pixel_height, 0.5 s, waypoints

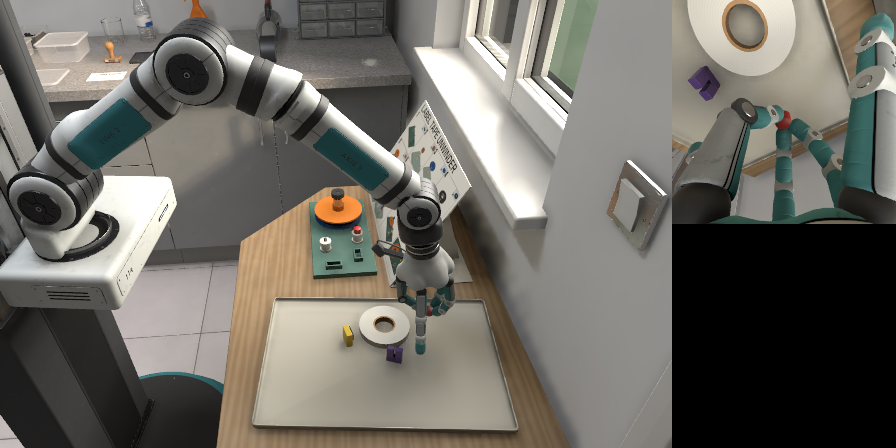R 167 735 694, 16 99 0, 99 -16 2, 12, tips 0 -14 146, 100 -32 140, 8 11 146, -9 11 146, -100 -32 140. Base. Camera 820, -1 60 80, 100 2 0

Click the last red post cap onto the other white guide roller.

R378280098500502501488t500514491i500500500m492488492r508489493l500500500 B500500500
